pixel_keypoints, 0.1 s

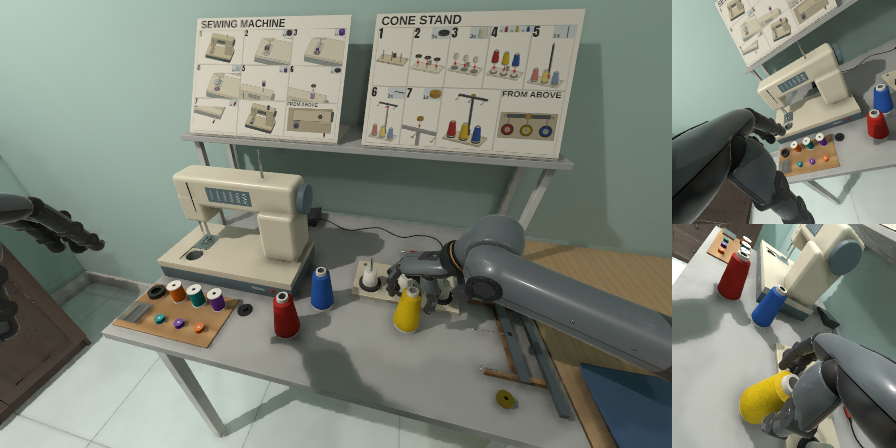R 160 159 558, 1 83 56, -73 -38 57, 62, tips 16 7 124, 27 86 125, 6 86 125, -13 40 67. L -315 59 286, 4 79 61, 13 60 -79, 96, tips 17 13 122, 29 -106 123, 6 -107 125, -18 -107 121. Base. Head -3 34. Camera 528, 0 -83 -56

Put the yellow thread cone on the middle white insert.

R582546500588623504557595496t501506500i500496500m500494500r500500500 L126434500 B500500500
